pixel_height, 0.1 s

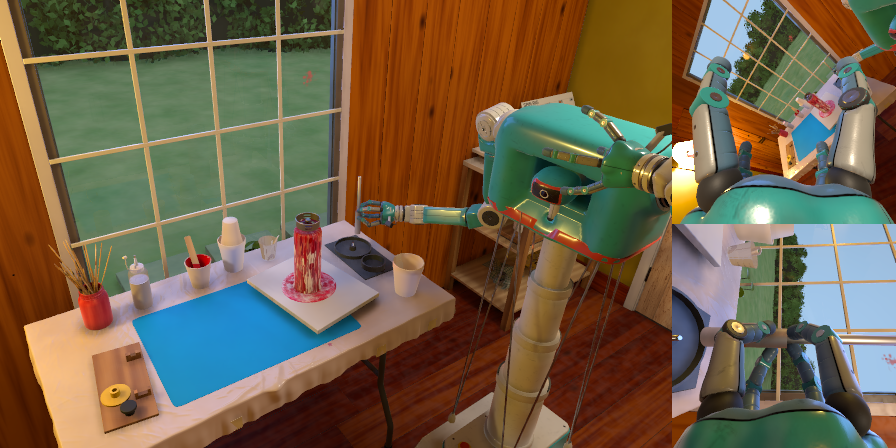R 114 926 1710, -100 3 9, 4 -69 72, 20, tips 0 -21 122, 14 0 122, 0 12 123, -19 0 122. L 437 345 880, -47 11 88, 88 14 45, 126, tips 0 73 123, 73 0 123, 0 -73 123, -73 0 123. Base. Camera 1101, 1 50 87, 100 -3 0

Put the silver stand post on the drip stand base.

R358216148504500501485t500513494i476506484m499481488r522506487 L576151756 B500500500
